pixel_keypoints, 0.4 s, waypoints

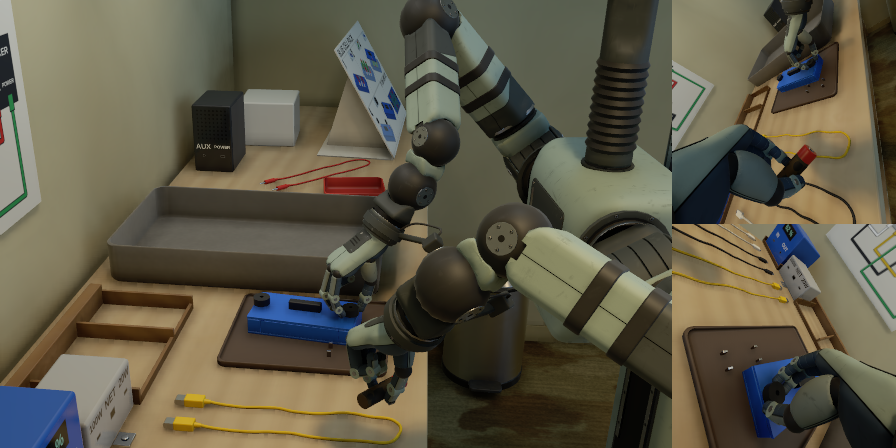R 22 123 1166, 0 91 41, -95 13 -29, 17, tips 13 25 104, 20 56 105, 5 54 104, -8 35 47. L 51 184 871, -1 91 40, 67 30 -67, 5, tips 13 -28 104, 13 -52 105, 5 -38 53, -8 -37 47. Base. Camera 630, 1 -92 -40

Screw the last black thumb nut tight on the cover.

R515514499521626490507620507t503511497i499494499m500498499r500499501 L549603500551750502538739498t502484494i503515494m500500500r500501500 B500499500
